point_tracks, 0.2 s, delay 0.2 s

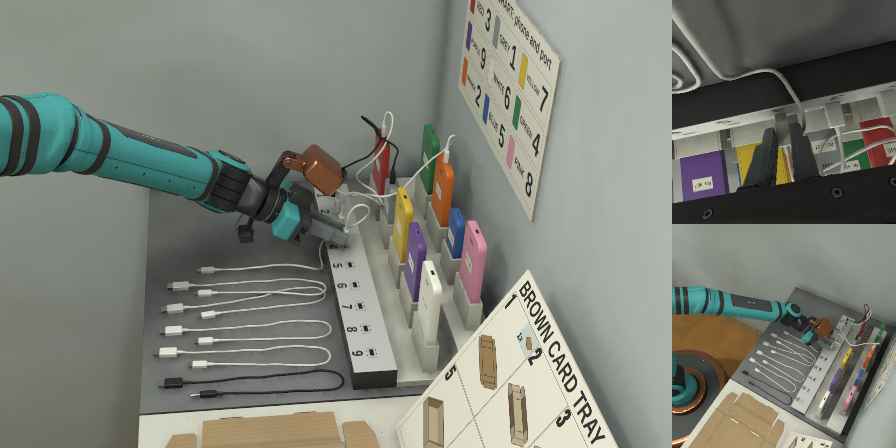R 5 16 1610, 84 37 39, -13 -56 82, 15. Base. Camera 976, 3 -83 -56
0: (275.7, 205.3, 1.563)
1: (339.4, 238.3, 1.596)
2: (336.6, 226.5, 1.624)
base: (0.000, 0.000, 0.000)

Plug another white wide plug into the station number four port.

0: (275.8, 211.0, 1.569)
1: (338.6, 241.2, 1.608)
2: (337.0, 234.4, 1.624)
